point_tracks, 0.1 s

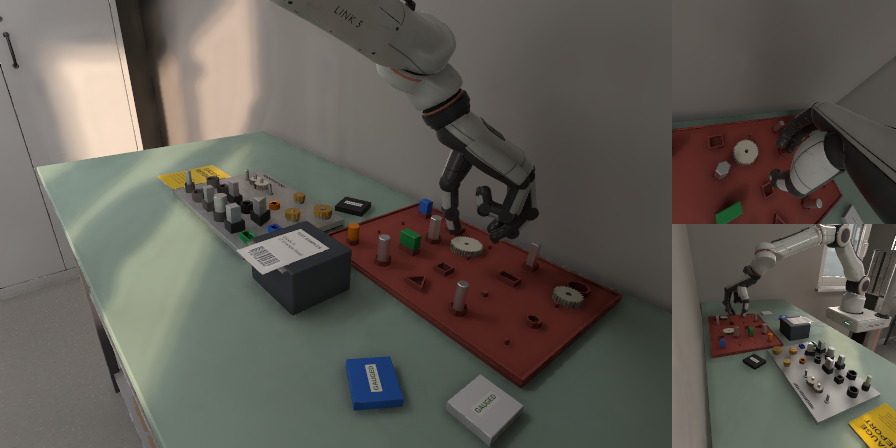R 227 2 668, -4 86 51, 99 12 -12, 42, tips 21 35 177, 33 98 178, 9 99 178, -14 57 94, -30 55 84. Base. Camera 394, 3 -89 -46
0: (492.2, 154.7, 0.607)
1: (455.2, 222.1, 0.672)
2: (494.5, 226.5, 0.665)
3: (0.021, 0.035, 0.177)
4: (0.033, 0.098, 0.178)
5: (0.009, 0.099, 0.178)
6: (-0.014, 0.057, 0.094)
7: (-0.030, 0.055, 0.084)
base: (0.000, 0.000, 0.000)

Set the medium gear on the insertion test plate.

0: (530.5, 161.0, 0.581)
1: (488.9, 229.4, 0.650)
2: (531.4, 236.4, 0.635)
7: (-0.030, 0.056, 0.084)
